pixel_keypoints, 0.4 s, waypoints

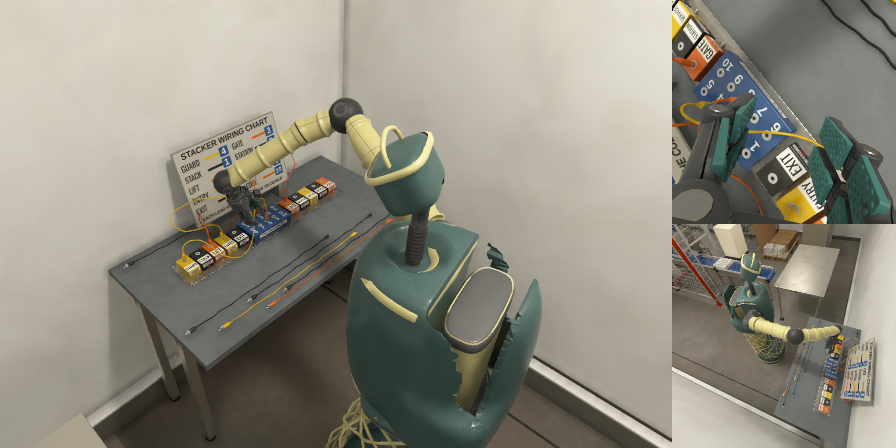R -321 -37 1907, 28 47 84, -17 88 -44, 60. Base. Camera 2212, 1 -78 -63

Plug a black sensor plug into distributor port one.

R426464512442463511447489514 B500500500
